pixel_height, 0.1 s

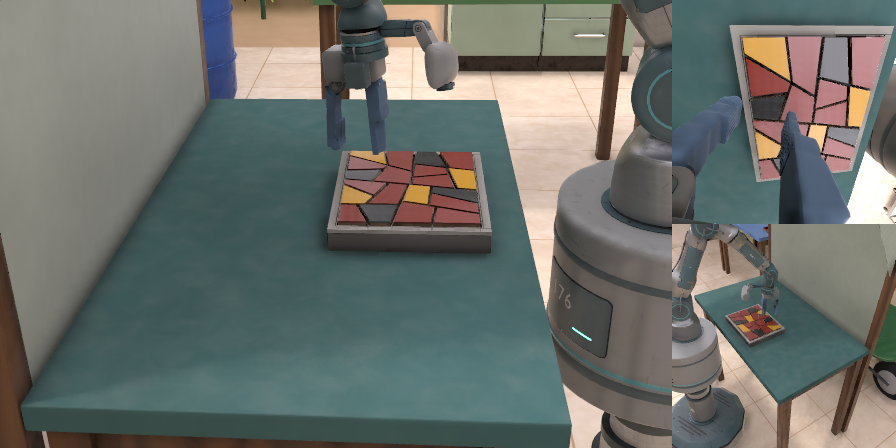R 46 512 1281, 10 99 -4, 92 -11 -39, 52. Base. Camera 604, -1 45 89, 100 2 0

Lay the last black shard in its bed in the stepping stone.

R374116135500500500538
